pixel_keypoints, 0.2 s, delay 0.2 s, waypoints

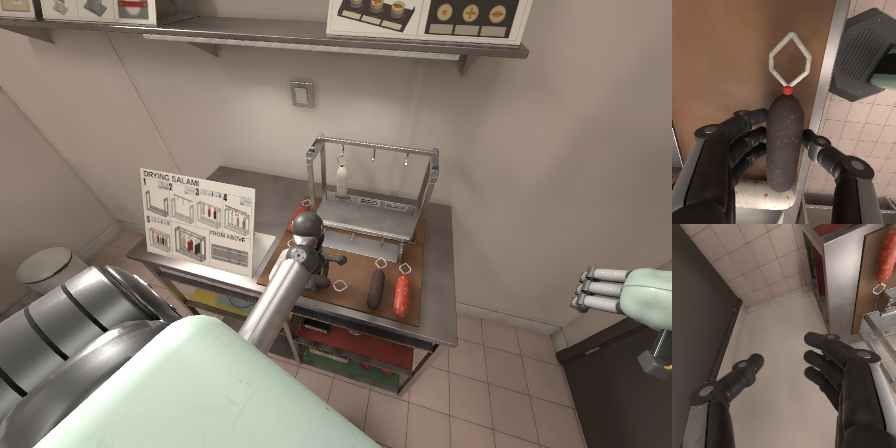R 451 132 413, 27 31 91, -84 -39 38, 45, tips 0 -32 145, 23 31 146, 0 31 147, -23 31 146. L -63 170 780, 2 69 72, -24 70 -67, 35, tips 0 27 144, 23 -25 146, 0 -26 147, -23 -25 147. Base. Camera 1587, 0 -69 -72

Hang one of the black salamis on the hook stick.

R844617500797634502751606498t500500500i500500500m500500500r500500500 L485525460491564489491546472t500482494i500509498m500510497r500510497 B500500500
